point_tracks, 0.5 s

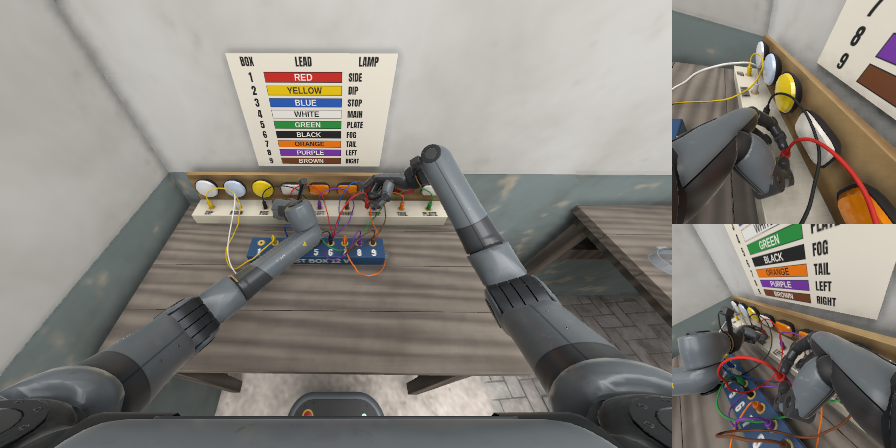R 92 -60 677, -60 78 18, -50 -54 67, 1, tips 17 34 108, 25 58 109, 6 45 63, -14 43 56. L -160 -73 817, 19 -16 97, 98 0 -20, 1, tips 17 -34 108, 25 -58 108, 6 -46 63, -14 -43 56. Base. Head 0 49. Camera 631, 0 -66 -75
0: (391.3, 170.2, 0.656)
1: (367.7, 204.6, 0.670)
2: (363.6, 201.3, 0.684)
3: (0.017, 0.034, 0.108)
4: (0.025, 0.058, 0.109)
5: (0.006, 0.045, 0.063)
6: (-0.014, 0.043, 0.056)
10: (276.0, 205.7, 0.701)
11: (293.5, 202.9, 0.815)
12: (288.1, 203.0, 0.819)
13: (0.017, -0.034, 0.108)
14: (0.025, -0.058, 0.108)
15: (0.006, -0.046, 0.063)
16: (-0.014, -0.043, 0.056)
base: (0.000, 0.000, 0.000)
head: (0.000, 0.850)

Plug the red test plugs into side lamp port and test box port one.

0: (391.0, 170.2, 0.658)
1: (367.4, 204.5, 0.672)
2: (363.4, 201.3, 0.685)
3: (0.020, 0.045, 0.103)
4: (0.024, 0.047, 0.103)
5: (0.006, 0.045, 0.062)
10: (276.9, 205.0, 0.704)
11: (293.6, 204.1, 0.820)
12: (288.4, 204.2, 0.823)
13: (0.021, -0.056, 0.095)
14: (0.023, -0.039, 0.094)
head: (0.002, 0.850)
